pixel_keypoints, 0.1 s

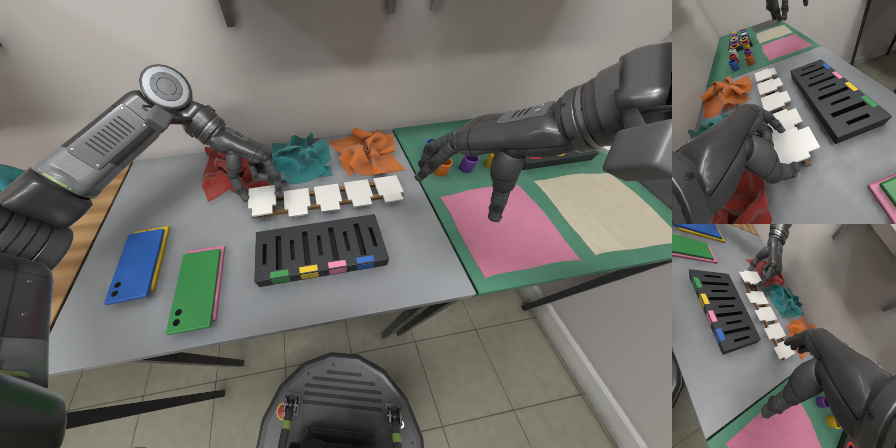R 179 -48 332, 3 55 84, -70 -58 41, 96, tips 15 -12 123, 21 106 124, 4 106 125, -13 107 122, -28 104 102. L -161 -65 483, 9 83 55, -99 16 -7, 34, tips 15 -13 124, 15 -80 125, 6 -44 65, -10 -41 58, -21 -41 53. Base. Head 5 42. Camera 407, -2 -55 -83

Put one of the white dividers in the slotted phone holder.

R667335501 L405358454416450474435447466t501476496i502522496m500500499r500500500l500500499 B500500500 E500500
